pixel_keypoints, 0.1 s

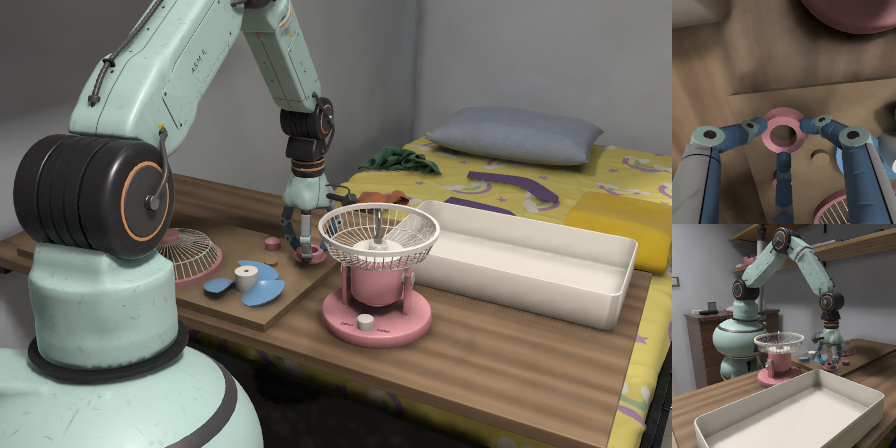R -50 44 1329, 0 91 41, -90 18 -39, 42, tips 0 -30 146, 25 14 146, -25 14 146. Base. Camera 628, 0 -91 -41

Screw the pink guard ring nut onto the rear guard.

R472436496484523494460529498t500516494i479488490m521488490 B500500500
